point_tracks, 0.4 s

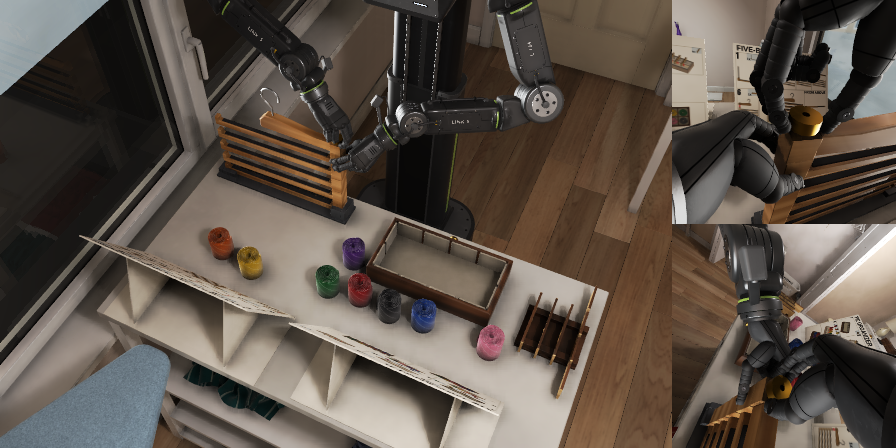R 3 -198 1656, 4 61 79, 70 55 -45, 24, tips 13 21 105, 20 57 105, 5 58 106, -8 34 56, -18 33 50. L 6 -156 1705, -66 13 74, 45 -72 53, 21, tips 13 -21 104, 20 -54 106, 7 -55 105, -9 -36 47, -19 -35 42. Base. Camera 1463, -4 -61 -79
0: (334.4, 98.7, 1.561)
1: (329.8, 132.7, 1.666)
2: (343.2, 142.0, 1.646)
3: (0.013, 0.021, 0.105)
4: (0.020, 0.057, 0.105)
5: (0.005, 0.058, 0.106)
6: (-0.008, 0.034, 0.056)
7: (-0.018, 0.033, 0.050)
10: (372.4, 147.3, 1.616)
11: (341.3, 152.0, 1.716)
12: (333.4, 163.6, 1.694)
13: (0.013, -0.021, 0.104)
14: (0.020, -0.054, 0.106)
15: (0.007, -0.055, 0.105)
16: (-0.009, -0.036, 0.047)
17: (-0.019, -0.035, 0.042)
base: (0.000, 0.000, 0.000)

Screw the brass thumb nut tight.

0: (334.9, 99.1, 1.561)
1: (332.7, 135.1, 1.662)
2: (340.4, 140.6, 1.650)
3: (0.015, 0.046, 0.096)
4: (0.018, 0.041, 0.101)
5: (0.004, 0.045, 0.100)
6: (-0.008, 0.034, 0.052)
7: (-0.018, 0.033, 0.048)
10: (372.5, 147.4, 1.616)
11: (340.1, 154.1, 1.712)
12: (335.0, 161.6, 1.698)
13: (0.018, -0.064, 0.080)
14: (0.016, -0.027, 0.093)
15: (0.005, -0.038, 0.098)
17: (-0.019, -0.036, 0.042)
